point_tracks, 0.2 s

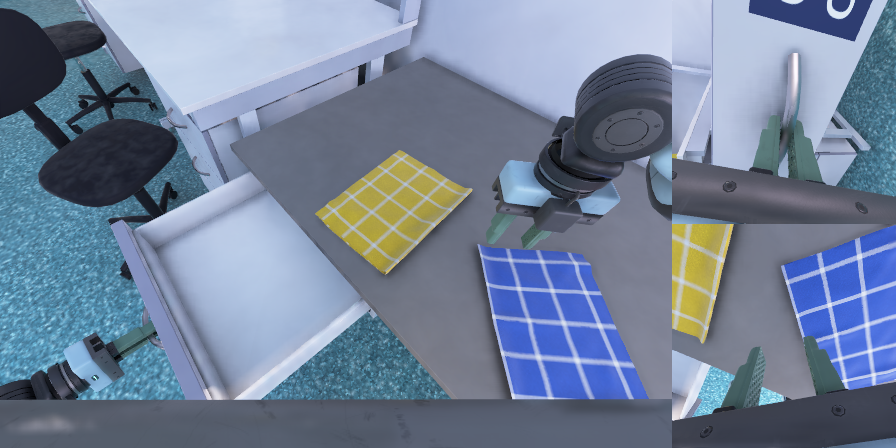R 256 18 435, 0 58 81, 99 14 -10, 40. L -367 211 596, 68 -41 61, -20 70 69, 10. Base. Head 0 54. Camera 1266, 0 -58 -81
0: (561.3, 177.9, 0.338)
1: (488.8, 232.7, 0.438)
2: (531.9, 238.7, 0.432)
10: (79.7, 371.5, 0.522)
11: (153.4, 331.9, 0.606)
12: (150.1, 325.1, 0.585)
base: (0.000, 0.000, 0.000)
head: (-0.001, 0.951)

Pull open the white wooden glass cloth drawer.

0: (560.8, 177.6, 0.338)
1: (488.5, 232.4, 0.439)
2: (531.5, 238.4, 0.433)
10: (74.9, 373.5, 0.520)
11: (148.6, 332.0, 0.601)
12: (146.2, 327.2, 0.587)
